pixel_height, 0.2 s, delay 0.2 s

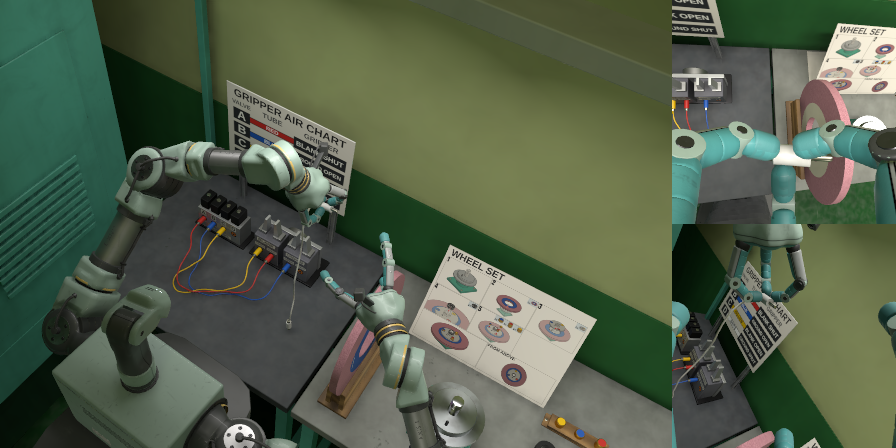R 157 1046 762, -26 7 96, 96 -13 26, 142, tips 0 -82 147, 71 41 147, -71 41 147. L 79 1073 945, 44 83 35, 89 -44 -10, 14, tips 0 16 132, 11 -6 133, -15 -9 132. Base. Camera 1637, 7 77 64, 100 -9 0

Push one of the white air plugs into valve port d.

R364265590500500500500t500500500 L330207564500504500486t500499499i495499498m510504493 B500499516
